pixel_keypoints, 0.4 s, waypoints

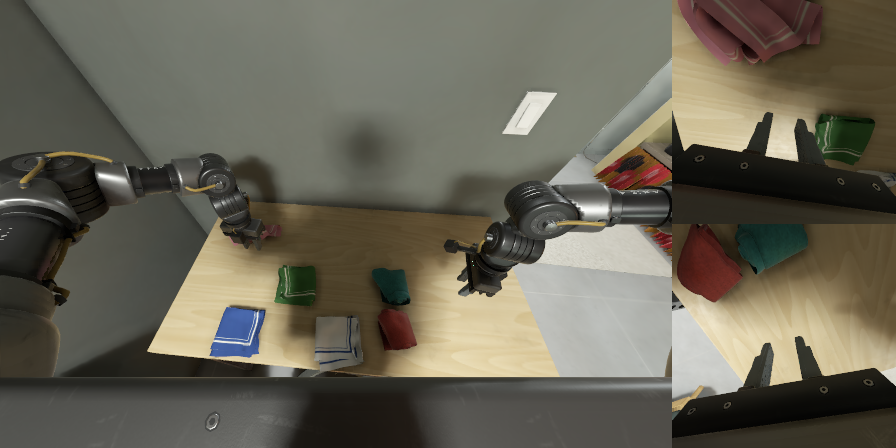R 339 163 597, 0 61 79, 26 -76 59, 31. L -272 70 732, 0 62 79, 98 14 -11, 32. Base. Head 0 52. Camera 1504, 0 -61 -79

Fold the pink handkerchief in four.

R649558501 L392459584411498570400491579 B500500500
